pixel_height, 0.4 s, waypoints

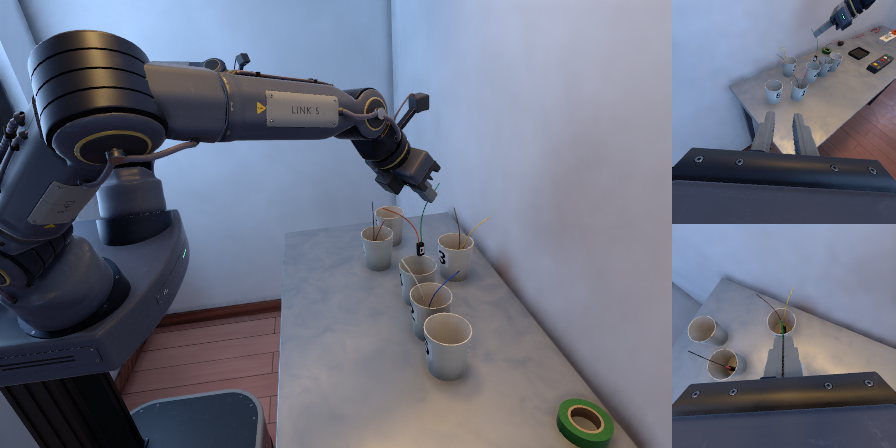R 135 291 645, 53 75 38, 58 0 -81, 0. L -177 216 1018, 71 47 -52, -59 -1 -81, 22. Camera 511, -4 46 89, 100 9 0

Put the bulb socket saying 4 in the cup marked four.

R425220166500500500501 L274118296
